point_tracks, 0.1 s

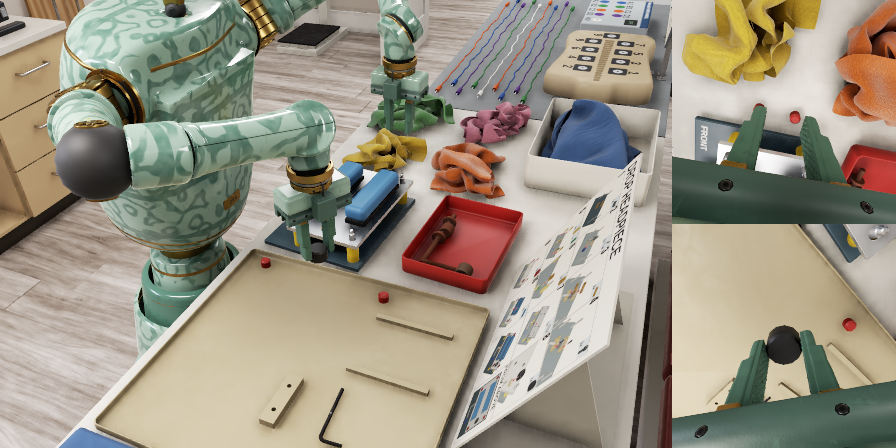R -30 37 1011, 6 82 57, 85 -34 41, 31. L 135 -212 1354, 5 81 59, 87 25 -43, 34. Base. Camera 737, -6 -82 -57
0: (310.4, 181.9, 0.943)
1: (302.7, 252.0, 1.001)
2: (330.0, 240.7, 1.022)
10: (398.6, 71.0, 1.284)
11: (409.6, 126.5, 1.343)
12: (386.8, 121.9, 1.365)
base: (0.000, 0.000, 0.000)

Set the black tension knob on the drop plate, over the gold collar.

0: (318.4, 160.9, 0.994)
1: (320.4, 226.5, 1.055)
2: (327.2, 220.6, 1.068)
10: (398.6, 71.0, 1.284)
11: (409.6, 126.5, 1.343)
12: (386.8, 121.8, 1.365)
